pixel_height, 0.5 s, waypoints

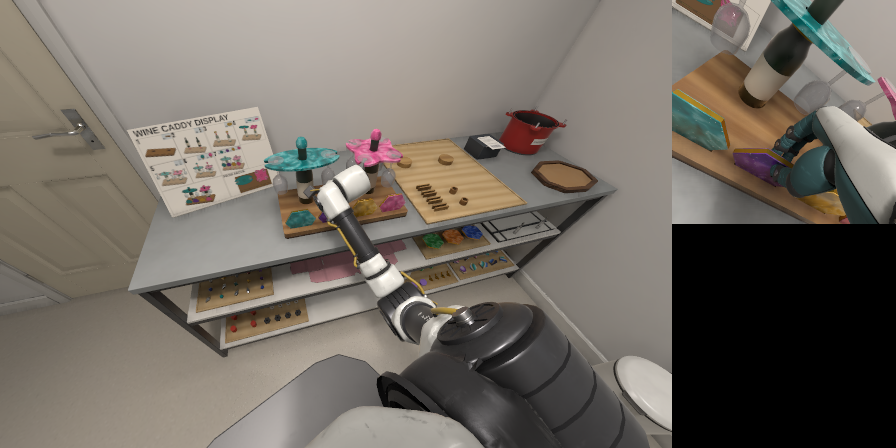R 6 529 561, -1 100 9, -25 -9 97, 3, tips 16 37 124, 25 54 126, 7 55 126, -10 43 56, -22 42 51. Base. Head -35 45. Camera 622, 2 74 67, 100 -3 0

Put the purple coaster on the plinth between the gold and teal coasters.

R332206091497500499497t502518493i497491496m499491496r500500500l500500500 B500500500 E502500
